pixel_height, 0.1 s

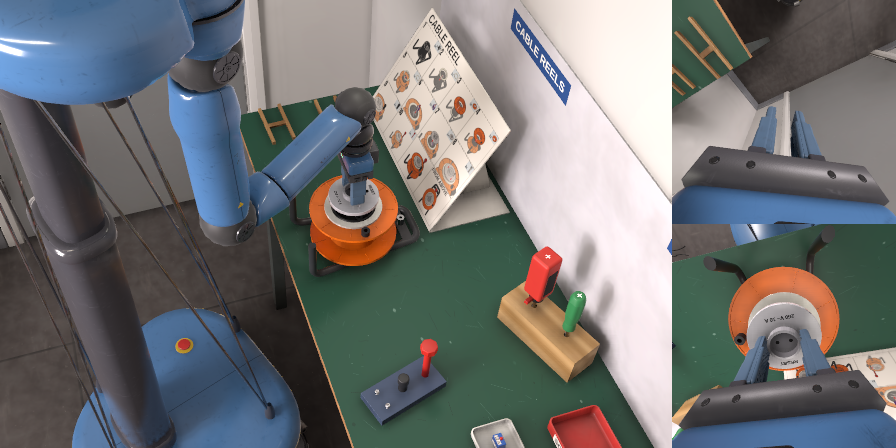R 37 1337 1213, 0 100 0, -29 0 96, 44. L -329 1290 1652, 5 99 14, -94 0 35, 24. Base. Camera 1496, 0 77 64, 100 0 0

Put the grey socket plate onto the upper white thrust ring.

R352189157500500500490 L192033207 B500500500
